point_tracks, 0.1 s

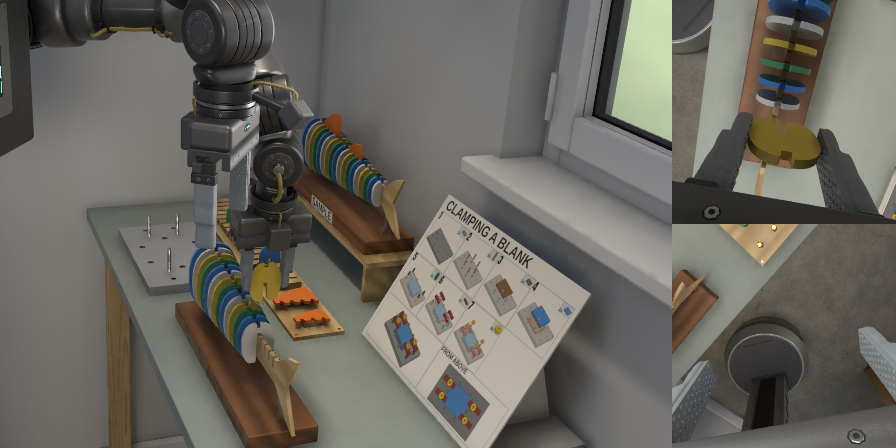R -125 -7 1067, -7 93 37, -19 35 -92, 110. L -107 84 1455, -12 87 48, 92 -8 38, 48. Base. Camera 835, 7 -93 -37
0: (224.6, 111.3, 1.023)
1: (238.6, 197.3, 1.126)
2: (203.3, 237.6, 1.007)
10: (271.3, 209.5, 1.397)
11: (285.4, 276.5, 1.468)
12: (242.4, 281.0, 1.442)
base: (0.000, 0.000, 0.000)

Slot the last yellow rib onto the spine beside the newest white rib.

0: (224.8, 111.3, 1.023)
1: (238.8, 197.2, 1.127)
2: (203.5, 237.5, 1.007)
10: (269.8, 227.1, 1.390)
11: (282.3, 293.9, 1.460)
12: (243.1, 298.5, 1.437)
